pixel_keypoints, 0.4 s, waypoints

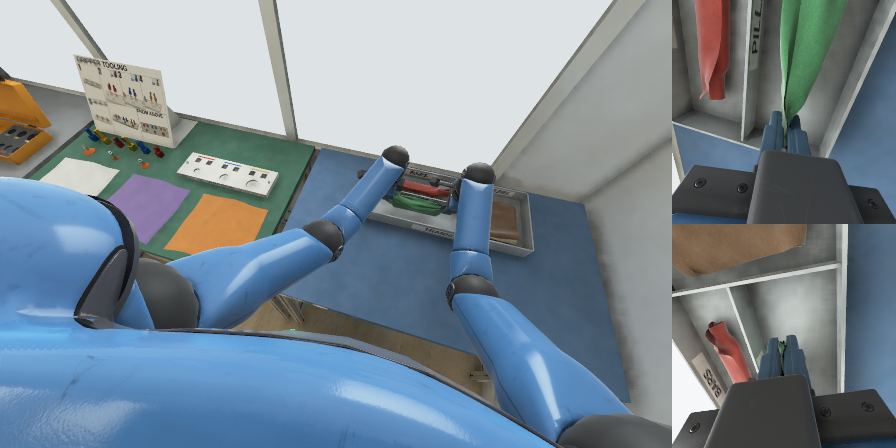R 384 -49 871, 7 33 94, -28 91 -30, 8. L 176 -104 903, 6 32 94, -28 91 -29, 7. Base. Camera 805, 0 -51 -86

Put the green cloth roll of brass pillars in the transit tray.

R623457508610476505610482509 L553432509547460509548454506 B500500500
